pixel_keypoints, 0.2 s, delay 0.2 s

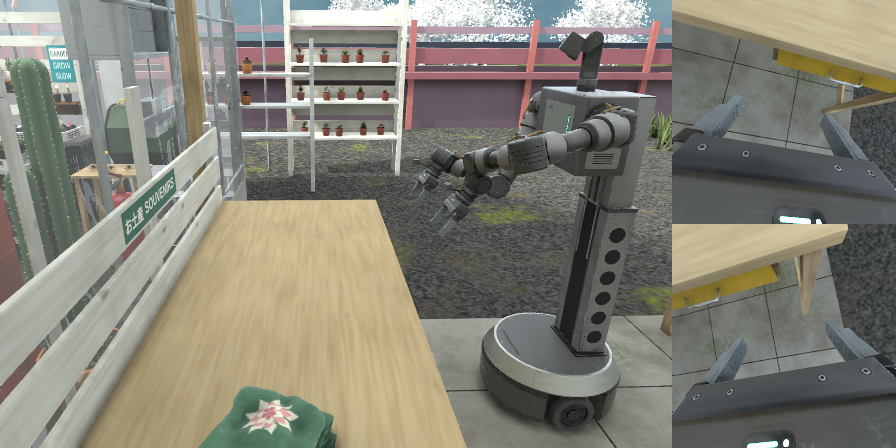R 343 -112 2087, -53 81 25, -4 -32 95, 110. L 362 10 1704, -60 75 27, -4 -36 93, 110. Base. Camera 1486, 0 -93 -36

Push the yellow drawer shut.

R593426500 L625456491598486495609507488 B500500500
